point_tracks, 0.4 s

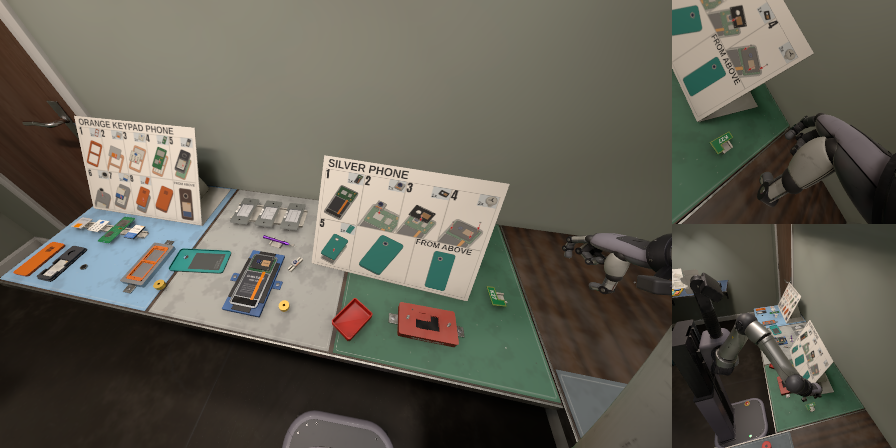R 457 87 453, 0 68 73, -5 -73 68, 36, tips 13 6 97, 13 71 96, 5 37 62, -8 34 55. Base. Camera 588, 0 -68 -73
0: (636.2, 226.5, 0.365)
1: (589.1, 282.6, 0.434)
2: (567.1, 256.9, 0.472)
3: (0.013, 0.006, 0.097)
4: (0.013, 0.071, 0.096)
5: (0.005, 0.037, 0.062)
6: (-0.008, 0.034, 0.055)
base: (0.000, 0.000, 0.000)

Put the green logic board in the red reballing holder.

0: (586.6, 238.7, 0.419)
1: (553.3, 281.0, 0.497)
2: (531.5, 268.0, 0.518)
3: (0.013, 0.015, 0.091)
4: (0.014, 0.062, 0.091)
5: (0.005, 0.036, 0.063)
